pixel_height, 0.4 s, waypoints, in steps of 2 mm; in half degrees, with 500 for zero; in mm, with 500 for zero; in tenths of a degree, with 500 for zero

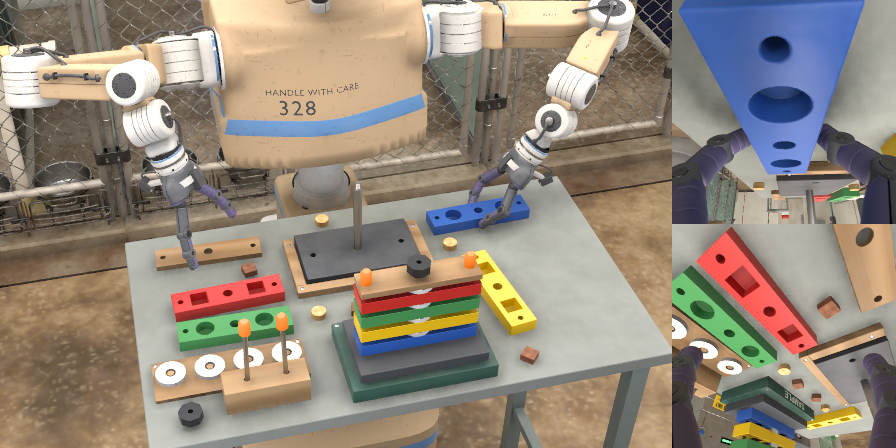R -229 1175 1384, 38 91 -15, 37 0 93, 126, tips 0 -74 146, 0 74 147. L 272 1289 1585, -57 81 -15, 26 0 -97, 47, tips 0 32 146, 0 -31 147. Base. Camera 2168, -1 64 77, 100 1 0

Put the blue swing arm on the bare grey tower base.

R211234497i500500500 L478210440500500500481t500469487i500545479 B500500500
